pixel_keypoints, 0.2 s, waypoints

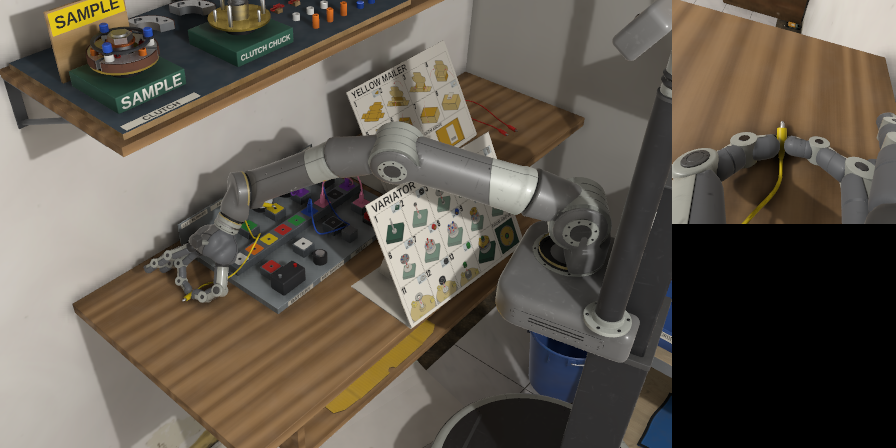R -340 163 1791, -49 87 12, -78 -49 38, 4, tips 0 -17 157, 30 111 168, 0 10 160, -30 114 166. Base. Camera 2116, -1 -78 -63

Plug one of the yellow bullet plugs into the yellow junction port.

R378531496357601496351595495t500513492i500492505m500479485r500492505 B500500500
